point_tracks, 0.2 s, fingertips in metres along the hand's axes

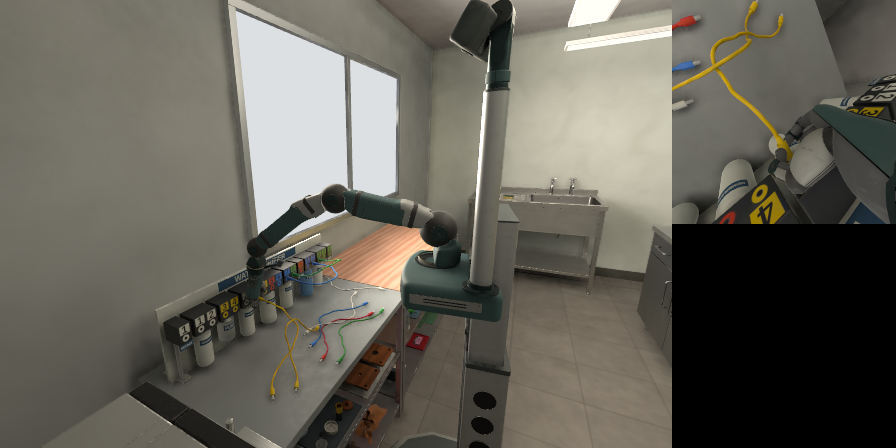R -302 302 1266, 3 61 80, -29 77 -57, 0, tips 21 37 105, 19 59 107, 6 46 63. Base. Camera 768, -4 -97 -25
0: (252.2, 285.1, 1.171)
1: (260.5, 296.3, 1.272)
2: (258.4, 300.8, 1.261)
3 thumb: (0.021, 0.037, 0.105)
4 index: (0.019, 0.059, 0.107)
5 middle: (0.006, 0.046, 0.063)
base: (0.000, 0.000, 0.000)

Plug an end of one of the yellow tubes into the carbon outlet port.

0: (253.8, 285.3, 1.167)
1: (262.0, 296.5, 1.268)
2: (259.8, 301.1, 1.256)
3 thumb: (0.021, 0.055, 0.094)
4 index: (0.023, 0.041, 0.095)
5 middle: (0.006, 0.045, 0.063)
